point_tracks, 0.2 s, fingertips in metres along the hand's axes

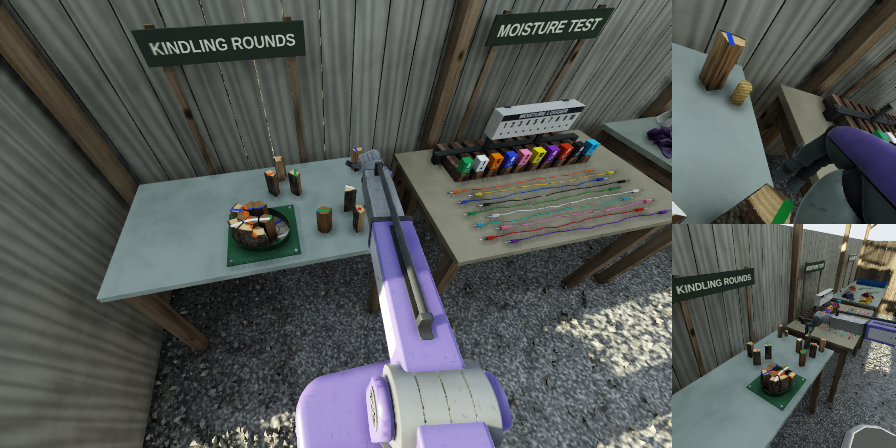R 157 -154 1099, 0 64 77, 52 -65 55, 48, tips 15 17 122, 24 80 123, 6 79 123, -9 31 78, -18 32 70. Base. Head -12 50. Camera 874, 0 -64 -77
0: (377.0, 161.4, 1.007)
1: (369.7, 190.3, 1.080)
2: (377.1, 180.7, 1.118)
3 thumb: (0.015, 0.017, 0.122)
4 index: (0.024, 0.080, 0.123)
5 middle: (0.006, 0.079, 0.123)
6 ring: (-0.009, 0.031, 0.078)
7 little: (-0.018, 0.032, 0.070)
base: (0.000, 0.000, 0.000)
head: (-0.211, 0.873)

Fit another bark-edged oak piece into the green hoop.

0: (376.8, 163.4, 1.014)
1: (370.0, 191.4, 1.089)
2: (376.6, 182.8, 1.123)
3 thumb: (0.015, 0.021, 0.123)
4 index: (0.024, 0.075, 0.123)
5 middle: (0.006, 0.072, 0.124)
6 ring: (-0.010, 0.031, 0.078)
7 little: (-0.018, 0.033, 0.071)
